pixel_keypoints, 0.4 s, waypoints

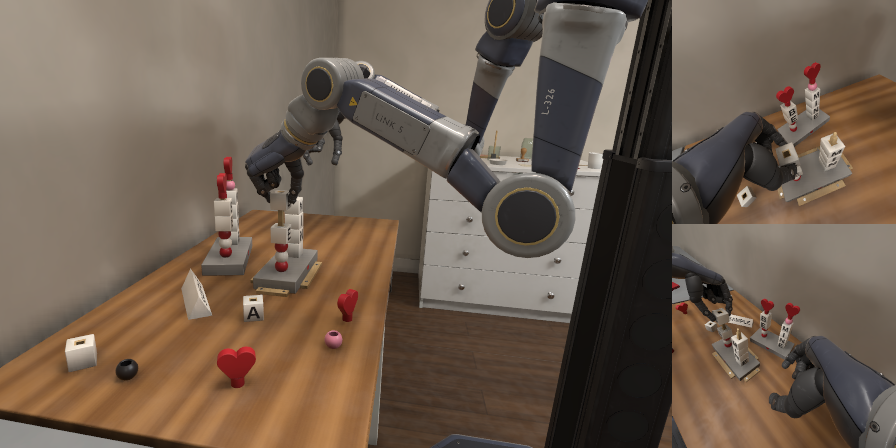R -32 -149 934, 7 99 -12, -97 4 -24, 27, tips 15 18 124, 15 76 125, 6 43 74, -10 41 66, -22 39 60. L -100 -49 718, 6 77 63, 98 6 -17, 15, tips 15 -25 124, 15 -65 125, 7 -45 62, -10 -42 56, -22 -42 51. Base. Camera 321, 2 -96 -28

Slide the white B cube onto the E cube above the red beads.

R482328500494402499476402501t500499500i500500500m500501500r500500499l501500500 L432390511448479512438478508t501487496i502514496m500500500r500500501l500500500 B500500500
